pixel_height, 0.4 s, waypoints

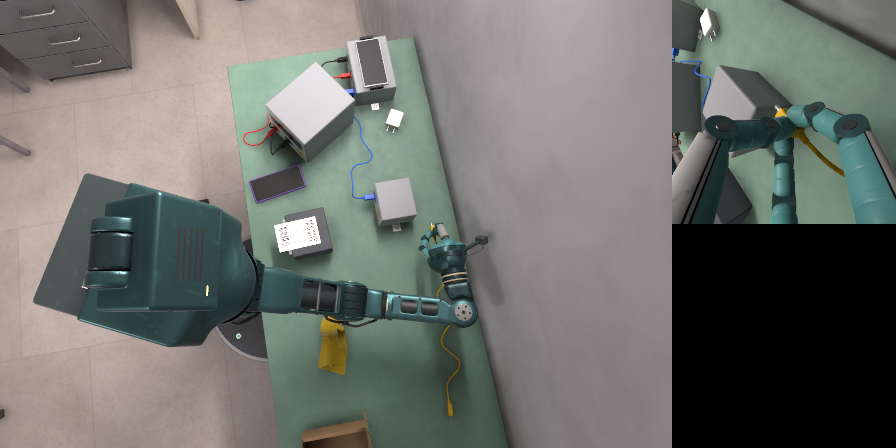R 258 1144 207, -10 71 70, 10 71 -70, 1, tips 0 1 143, 10 6 151, -11 7 151. Base. Camera 1253, 0 98 19, 100 0 0

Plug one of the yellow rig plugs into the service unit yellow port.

R437228147500500500517t500503498i465484470m534486472 B500500500
